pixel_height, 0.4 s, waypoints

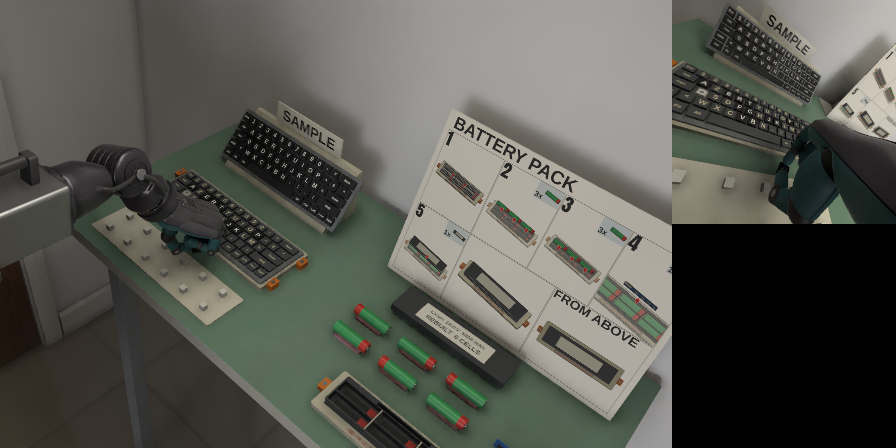R -131 794 778, -1 100 -1, 91 2 42, 0, tips 18 35 105, 19 59 104, 7 33 76, -8 29 69, -17 31 61. Base. Camera 811, 8 67 74, 99 -12 0

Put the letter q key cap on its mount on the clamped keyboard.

R193230017502436501500t500503498i501496498m500500500r500500499l501500501 B500500500
